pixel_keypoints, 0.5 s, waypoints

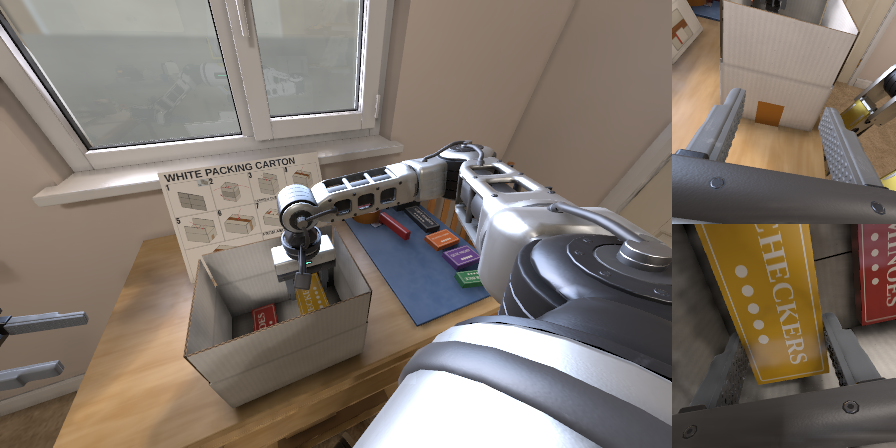R -60 140 484, 0 79 61, -94 22 -28, 57. L -371 161 303, 90 0 43, 36 57 -74, 60. Base. Head -42 38. Camera 512, 0 -79 -62

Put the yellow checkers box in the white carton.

R470576610488618590461632599 L107712497 B500500500 E501500
